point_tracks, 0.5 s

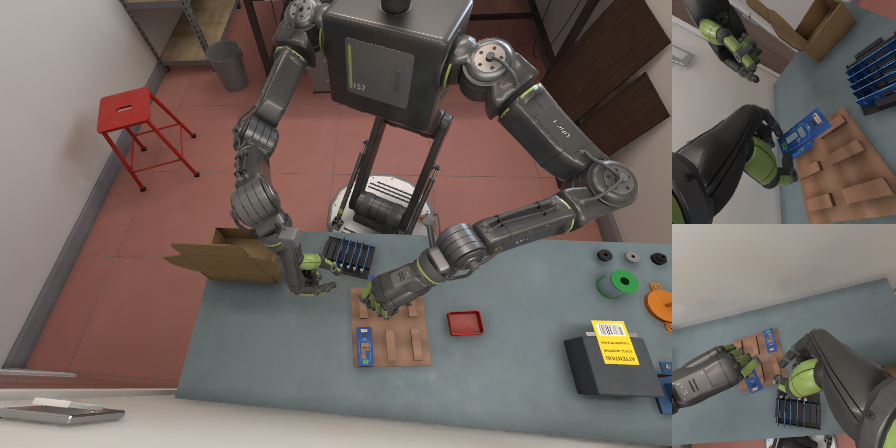R -7 109 632, 79 22 58, -35 93 13, 5, tips 15 33 125, 15 61 126, 6 44 74, -9 40 66, -21 39 60. L 106 179 678, -2 74 68, 99 -6 9, 18, tips 17 -23 107, 17 -69 108, 6 -43 69, -10 -41 61, -22 -40 55. Base. Camera 813, -8 -46 -88
0: (278.2, 269.5, 0.563)
1: (333.8, 271.8, 0.630)
2: (329.5, 282.9, 0.634)
3: (0.015, 0.033, 0.125)
4: (0.015, 0.061, 0.126)
5: (0.006, 0.044, 0.074)
6: (-0.009, 0.040, 0.066)
7: (-0.021, 0.039, 0.060)
10: (392.1, 270.8, 0.597)
11: (393.1, 305.6, 0.680)
12: (375.6, 307.0, 0.676)
13: (0.017, -0.023, 0.107)
14: (0.017, -0.069, 0.108)
15: (0.006, -0.043, 0.069)
16: (-0.010, -0.041, 0.061)
17: (-0.022, -0.040, 0.055)
base: (0.000, 0.000, 0.000)

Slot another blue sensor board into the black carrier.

0: (278.4, 269.6, 0.562)
1: (334.0, 271.8, 0.630)
2: (329.7, 283.1, 0.634)
3: (0.015, 0.032, 0.124)
7: (-0.021, 0.039, 0.059)
10: (383.5, 236.0, 0.597)
11: (380.6, 294.1, 0.629)
12: (365.5, 295.1, 0.615)
13: (0.017, -0.025, 0.105)
14: (0.017, -0.065, 0.106)
16: (-0.010, -0.042, 0.061)
17: (-0.021, -0.040, 0.055)
